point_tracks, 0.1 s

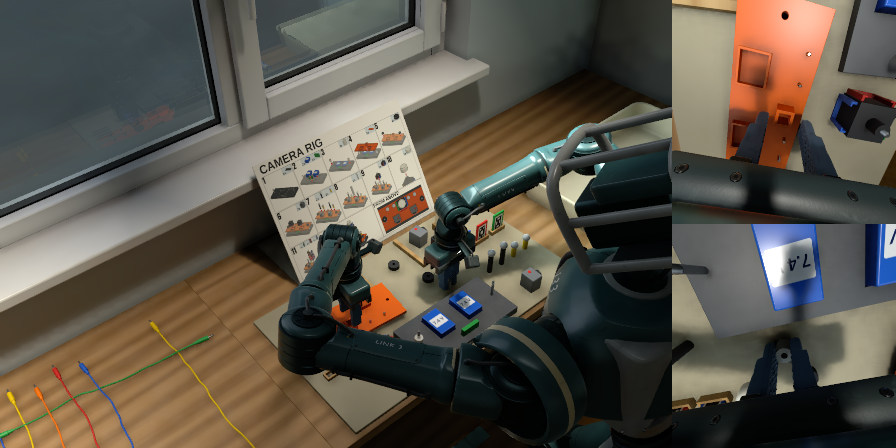R 250 128 1604, 5 75 66, -79 43 -43, 16. L 30 184 1489, 9 73 68, 51 55 -66, 36. Base. Camera 1188, -5 -75 -65
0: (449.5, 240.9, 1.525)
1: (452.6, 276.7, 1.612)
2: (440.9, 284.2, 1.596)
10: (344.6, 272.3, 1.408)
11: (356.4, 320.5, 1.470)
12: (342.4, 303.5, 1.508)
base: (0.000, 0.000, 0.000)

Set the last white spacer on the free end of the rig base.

0: (451.5, 237.2, 1.516)
1: (453.4, 274.0, 1.601)
2: (443.9, 280.1, 1.589)
